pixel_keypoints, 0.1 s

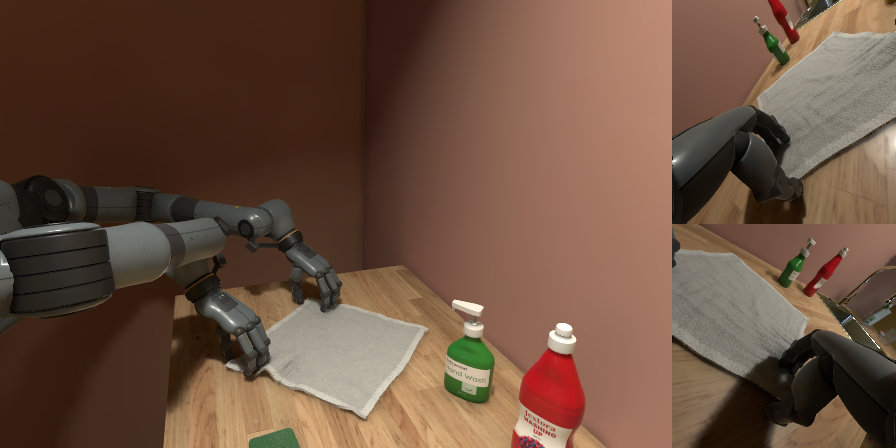R -172 249 825, 5 95 29, 88 9 -47, 53, tips 16 10 123, 27 80 125, 6 80 124, -16 81 121. L -53 181 1023, 7 95 30, -87 -9 48, 53, tips 16 -10 123, 27 -80 125, 6 -80 124, -16 -80 121. Camera 1427, 0 -95 -32

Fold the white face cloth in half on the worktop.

R404614497400695492424706501t500505500i500500500m500500500r500500500 L475545497468613495492620498t500495500i500500500m500500500r500500500
